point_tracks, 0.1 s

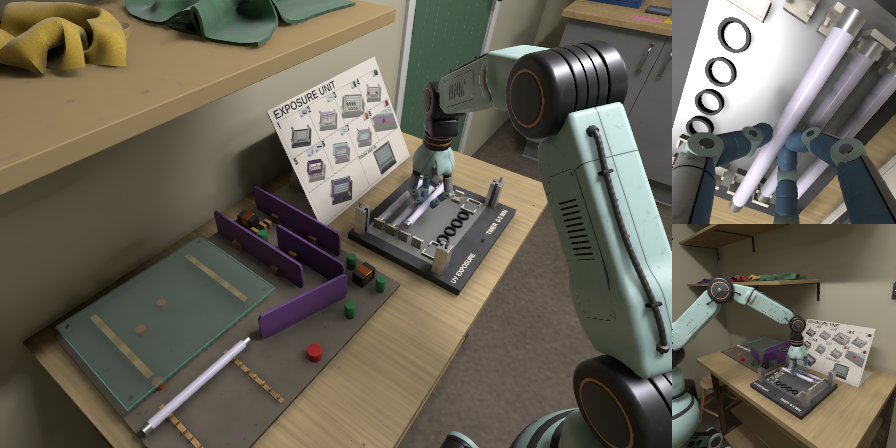R 214 -59 1012, -1 75 66, -79 -41 46, 8, tips 0 -19 146, 7 6 144, -4 6 145. Base. Camera 690, 2 -75 -66
0: (433.1, 155.1, 0.933)
1: (430.0, 200.6, 1.006)
2: (419.7, 196.1, 1.018)
3: (0.000, -0.019, 0.146)
4: (0.007, 0.006, 0.144)
5: (-0.004, 0.006, 0.145)
base: (0.000, 0.000, 0.000)

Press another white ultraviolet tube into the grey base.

0: (432.8, 157.1, 0.934)
1: (430.3, 202.5, 1.006)
2: (419.2, 197.5, 1.021)
3: (0.000, 0.001, 0.136)
4: (-0.014, -0.008, 0.127)
5: (0.018, -0.010, 0.126)
